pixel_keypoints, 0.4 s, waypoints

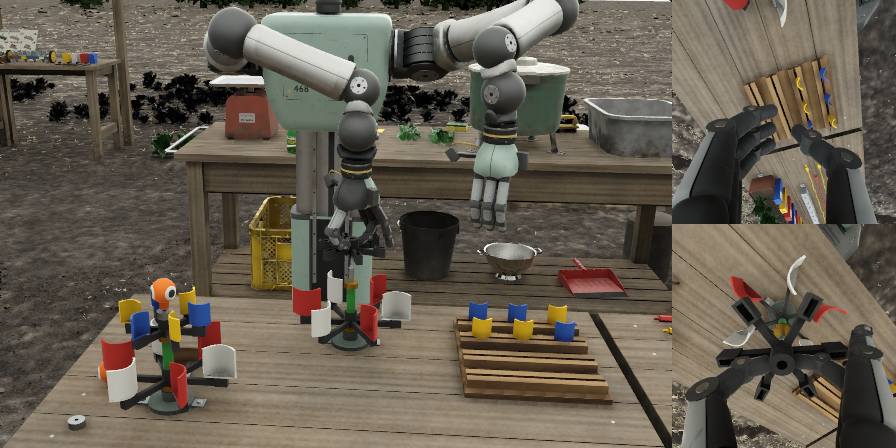R 35 44 1455, -2 94 34, 75 -21 63, 20, tips 0 -21 129, 23 83 143, 0 16 131, -23 78 145. L 291 -9 1361, -1 95 31, 46 -27 84, 17, tips 0 18 145, 23 -16 147, 0 -17 147, -23 -16 146. Base. Camera 1550, 1 -95 -31

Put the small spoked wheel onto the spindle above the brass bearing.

R517469510511557511521552504t500505497i500505496m500491496r500500500 L660396500658487500652494500t500500500i500500500m500499499r500500500 B500500500
